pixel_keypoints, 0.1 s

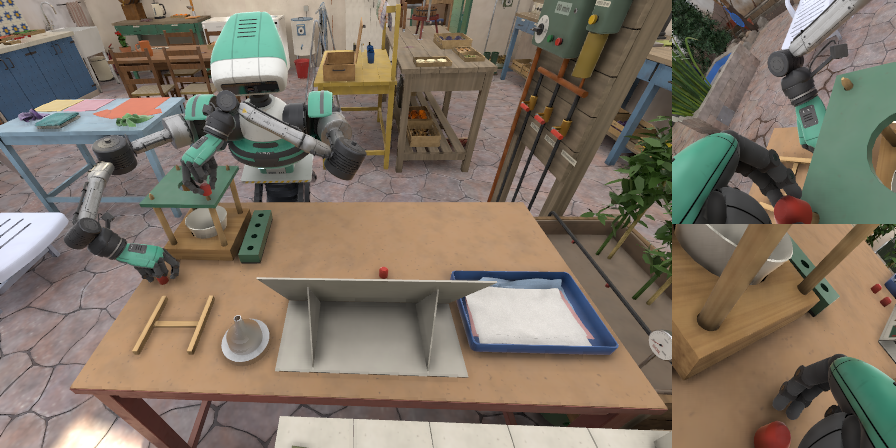R -500 147 906, 4 79 61, 96 -21 21, 43, tips 15 18 124, 23 76 126, 6 76 126, -10 40 66, -21 39 60. L -346 -98 835, 4 85 52, 75 -37 55, 16, tips 16 -29 124, 25 -60 125, 6 -61 125, -10 -43 56, -22 -42 51. Base. Camera 696, -3 -77 -63

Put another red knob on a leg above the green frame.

R309528500316578501335572499t500505500i500494500m500495500r500500500l500500501 L356377501372442496365445506t503469487i497514495m499515493r500500500l500500500 B500500500
